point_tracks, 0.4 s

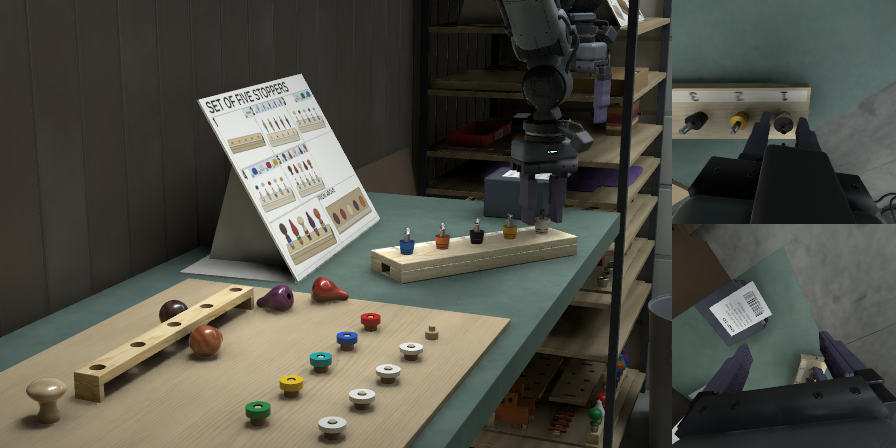R 414 -194 1816, 1 97 23, 76 15 -64, 94. L 331 -14 1668, 1 97 24, 96 -7 29, 38. Base. Camera 439, -1 -97 -23
0: (574.9, 42.9, 1.788)
1: (542.8, 109.8, 1.852)
2: (601.6, 114.9, 1.779)
10: (544.0, 140.4, 1.639)
11: (556.9, 213.0, 1.676)
12: (524.6, 215.6, 1.659)
base: (0.000, 0.000, 0.000)

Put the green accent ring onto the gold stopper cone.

10: (542.7, 124.6, 1.625)
11: (555.8, 198.2, 1.662)
12: (523.2, 200.7, 1.645)
